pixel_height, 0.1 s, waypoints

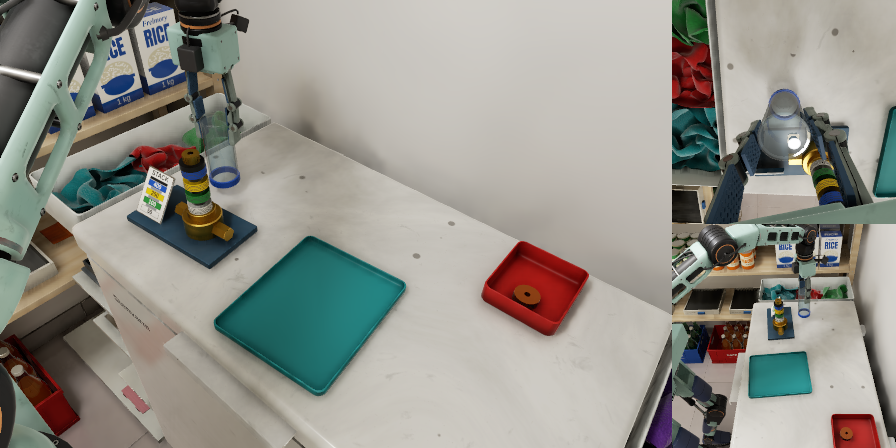R -202 467 789, 1 100 0, 93 -1 -37, 55. Base. Camera 605, 2 66 75, 100 -3 0

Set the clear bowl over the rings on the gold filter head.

R209093211499408500485 B500500500
